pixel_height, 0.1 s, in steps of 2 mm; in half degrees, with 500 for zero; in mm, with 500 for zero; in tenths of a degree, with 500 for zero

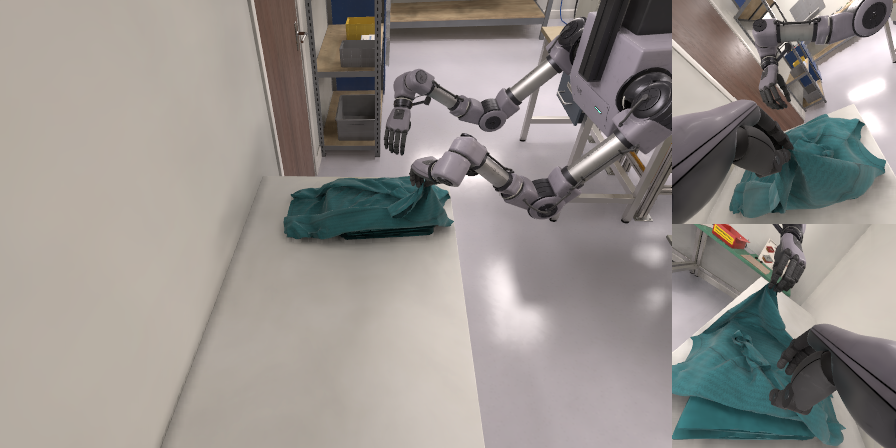R 176 865 1329, -5 99 -16, -29 -17 -94, 30, tips 15 25 124, 23 70 125, 5 69 125, -13 68 122, -33 70 110. L 225 831 1074, -7 96 27, 26 28 -93, 0, tips 14 -48 121, 21 -57 126, 5 -57 125, -11 -50 122, -29 -52 110. Base. Camera 1868, -4 67 74, 100 6 0

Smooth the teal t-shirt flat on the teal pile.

R405151498502495499492t500504500i500496500m500495500r500494500l501495500 L426183519t507468479i498525488m500513494r500499500l500500500
